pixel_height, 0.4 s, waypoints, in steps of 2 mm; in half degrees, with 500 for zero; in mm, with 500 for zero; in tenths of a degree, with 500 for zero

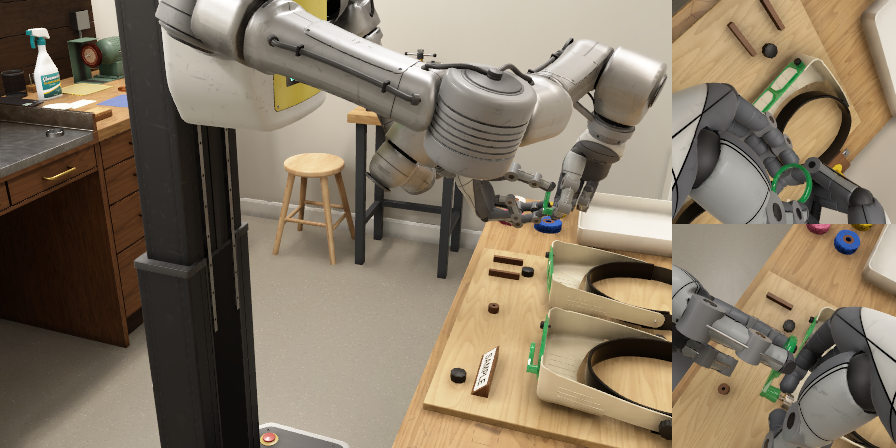R 344 415 961, -39 85 -35, 22 45 86, 7, tips 17 35 122, 18 68 124, 7 47 80, -11 43 71. L 332 398 1001, 96 5 -29, -4 -95 -31, 29, tips 14 -25 134, 25 -70 135, 7 -70 135, -11 -47 60. Base. Camera 1466, 0 40 91, 100 0 0

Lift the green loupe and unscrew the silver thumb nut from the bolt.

R554216526485498504493t501506500i501494500m500500499r500500500 L541193539537503489485t499463486i497523491m500515494r500500500 B500500500
